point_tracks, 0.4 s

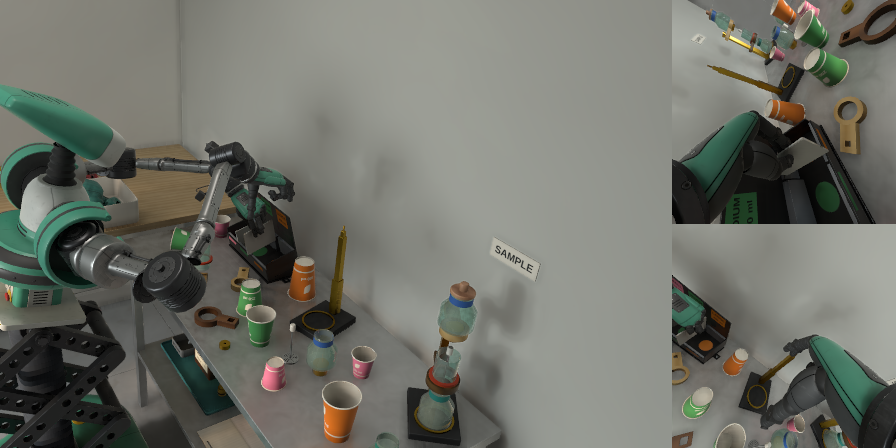R -169 -47 1543, 4 81 59, 74 -43 53, 96, tips 15 -12 123, 23 106 124, 6 106 125, -10 41 66, -21 39 60. L -251 24 1907, 24 74 64, -64 -37 67, 0, tips 15 -38 124, 23 -52 126, 7 -53 125, -10 -42 56, -22 -42 51. Base. Camera 1795, 10 -89 -45
0: (263.1, 163.5, 1.472)
1: (249.9, 213.8, 1.513)
2: (286.2, 195.1, 1.574)
3: (0.015, -0.012, 0.123)
4: (0.023, 0.106, 0.124)
5: (0.006, 0.106, 0.125)
6: (-0.010, 0.041, 0.066)
7: (-0.021, 0.039, 0.060)
10: (242.2, 201.5, 1.831)
11: (253.2, 229.3, 1.913)
12: (256.7, 231.7, 1.900)
13: (0.015, -0.038, 0.124)
14: (0.023, -0.052, 0.126)
15: (0.007, -0.053, 0.125)
16: (-0.010, -0.042, 0.056)
17: (-0.022, -0.042, 0.051)
base: (0.000, 0.000, 0.000)

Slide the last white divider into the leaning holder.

0: (263.0, 163.5, 1.473)
1: (249.9, 213.8, 1.513)
2: (286.2, 195.1, 1.574)
7: (-0.021, 0.039, 0.059)
10: (243.7, 201.8, 1.847)
11: (254.6, 229.8, 1.929)
12: (258.3, 232.0, 1.915)
13: (0.017, -0.053, 0.118)
14: (0.022, -0.043, 0.122)
15: (0.006, -0.046, 0.121)
